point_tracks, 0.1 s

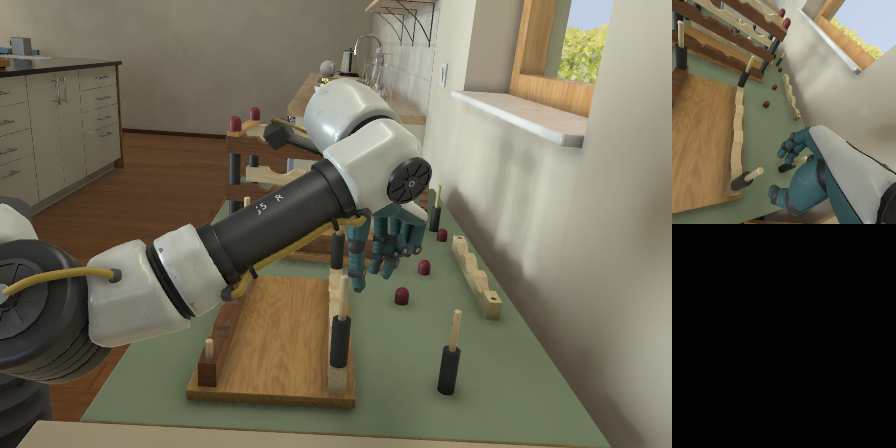R 43 60 664, -8 94 34, 54 -25 80, 38, tips 15 20 124, 24 74 125, 6 74 125, -10 40 66, -22 39 60. Base. Camera 455, 7 -95 -32
0: (379.9, 178.2, 0.623)
1: (357.5, 279.9, 0.641)
2: (380.7, 264.6, 0.688)
3: (0.015, 0.020, 0.124)
4: (0.024, 0.074, 0.125)
5: (0.006, 0.074, 0.125)
6: (-0.010, 0.040, 0.066)
7: (-0.022, 0.039, 0.060)
base: (0.000, 0.000, 0.000)

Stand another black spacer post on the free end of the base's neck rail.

0: (421.2, 189.3, 0.638)
1: (396.4, 288.0, 0.656)
2: (420.9, 274.2, 0.700)
4: (0.024, 0.074, 0.126)
6: (-0.010, 0.040, 0.065)
7: (-0.021, 0.039, 0.060)
